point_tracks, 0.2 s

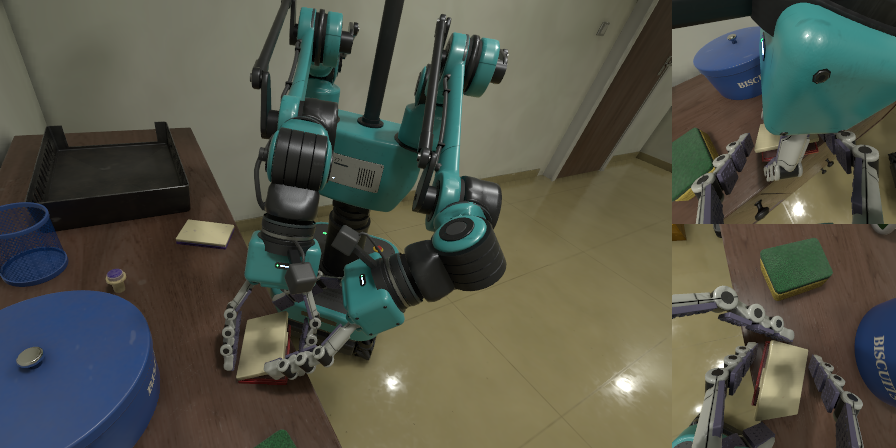R -90 174 444, -19 96 19, -97 -15 -18, 77. L -73 142 451, -86 43 26, -5 -59 80, 92. Camera 435, 14 -80 -58
0: (280.3, 270.1, 0.421)
1: (302.8, 360.1, 0.453)
2: (227.5, 353.8, 0.436)
10: (359.9, 296.8, 0.419)
11: (282.2, 298.3, 0.496)
12: (275.4, 370.9, 0.406)

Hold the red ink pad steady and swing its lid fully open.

0: (280.3, 270.1, 0.421)
1: (302.7, 360.1, 0.453)
2: (227.5, 353.8, 0.436)
10: (359.9, 296.9, 0.419)
11: (282.5, 295.1, 0.500)
12: (275.0, 375.8, 0.401)
